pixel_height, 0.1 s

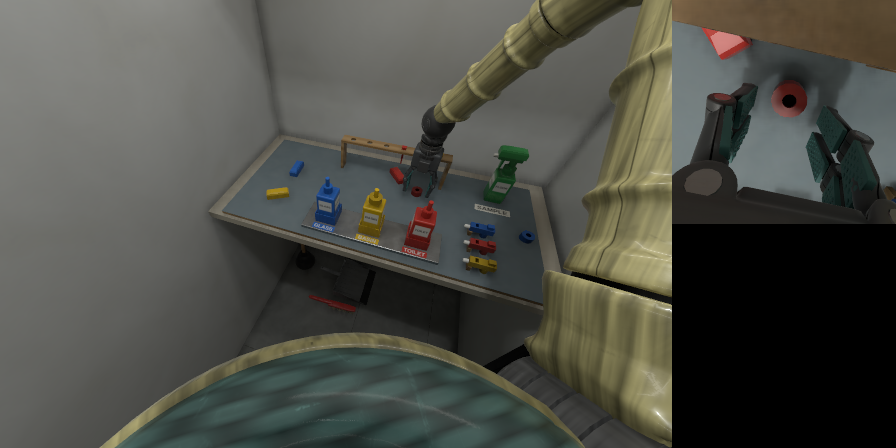R 276 587 667, 0 100 -1, 91 0 -42, 62. Camera 643, 0 76 65, 100 0 0

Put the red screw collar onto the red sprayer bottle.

R416190038500500500500
